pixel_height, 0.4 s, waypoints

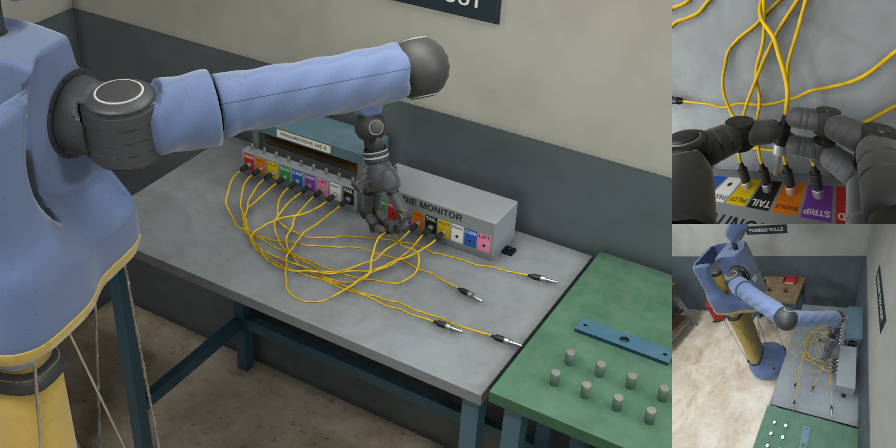R 126 1356 2045, 19 94 -29, -60 35 72, 4, tips 0 -15 158, 15 11 159, -15 12 160. Base. Camera 1414, 0 55 84, 100 0 0

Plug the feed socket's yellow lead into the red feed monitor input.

R378226038488460501496t500518489i500485491m500484491 B500500500
